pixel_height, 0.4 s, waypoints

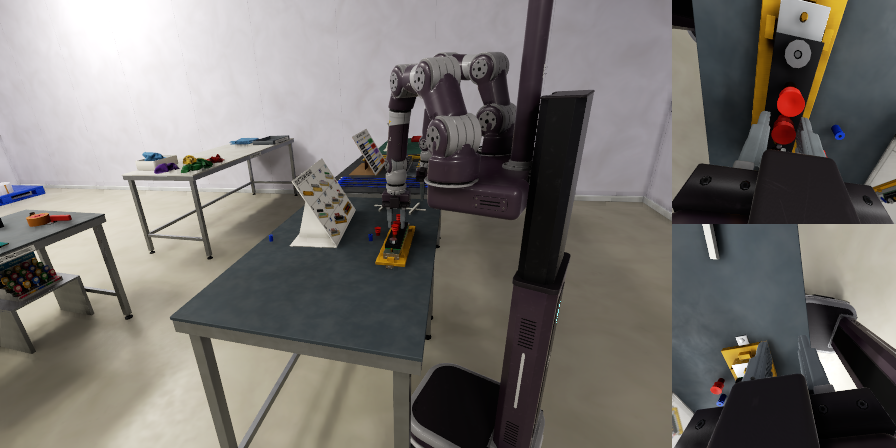R 349 446 1368, 0 100 0, 95 0 -31, 34. L 188 477 1176, 0 100 0, -95 0 30, 34. Base. Camera 569, -3 36 93, 100 7 0

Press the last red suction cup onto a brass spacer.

R427197122 L394213131500500500510 B500500500
